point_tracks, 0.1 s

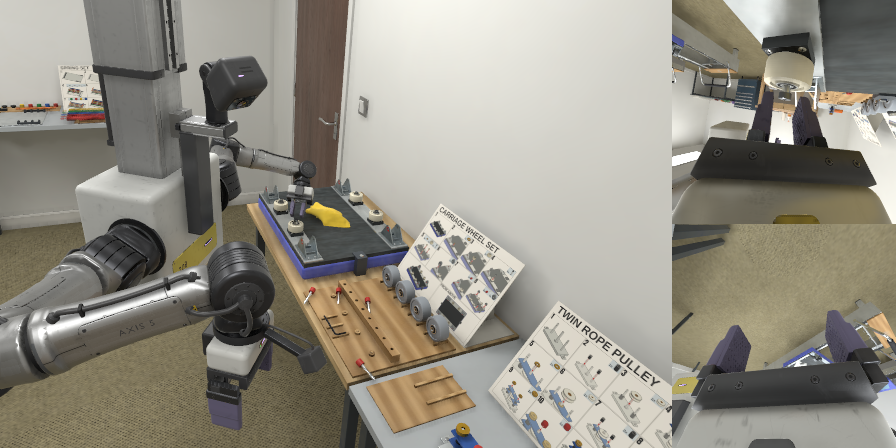R -125 220 631, -7 88 46, -23 44 -87, 94. L -147 -40 1762, -15 94 -30, 99 14 -5, 27. Base. Camera 932, 7 -88 -46
0: (240.4, 315.5, 0.576)
1: (258.4, 357.1, 0.681)
2: (224.1, 419.8, 0.582)
10: (301.4, 183.3, 1.798)
11: (302.0, 213.3, 1.761)
12: (289.8, 211.6, 1.763)
base: (0.000, 0.000, 0.000)

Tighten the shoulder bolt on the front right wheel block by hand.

0: (240.4, 315.5, 0.576)
1: (258.4, 357.1, 0.681)
2: (224.2, 419.8, 0.582)
10: (301.4, 180.3, 1.788)
11: (302.1, 211.3, 1.761)
12: (289.9, 208.8, 1.753)
